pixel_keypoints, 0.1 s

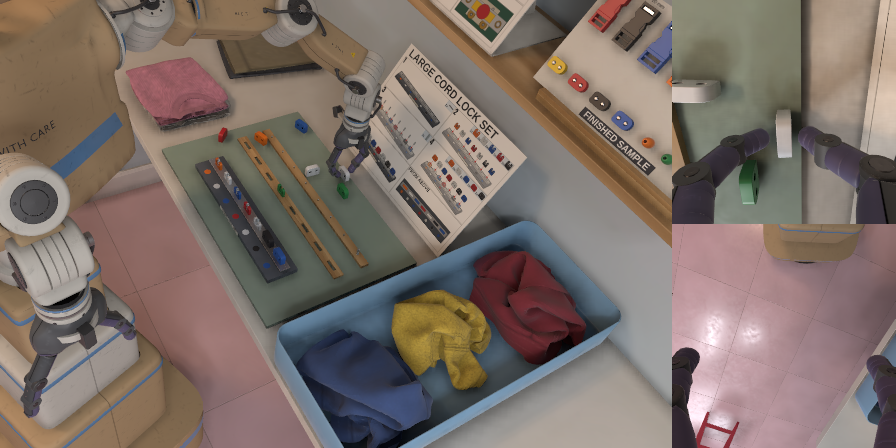R -324 184 849, -15 64 75, 63 -53 57, 126, tips 0 -74 146, 0 74 147. L 21 -130 1603, -15 64 75, 85 -31 43, 22, tips 0 19 146, 0 -19 146. Base. Camera 1153, 14 -64 -75

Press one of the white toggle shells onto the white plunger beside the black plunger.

R233637500197770500293659500 L516365501514417500501422502t500500500i500500500 B500500500
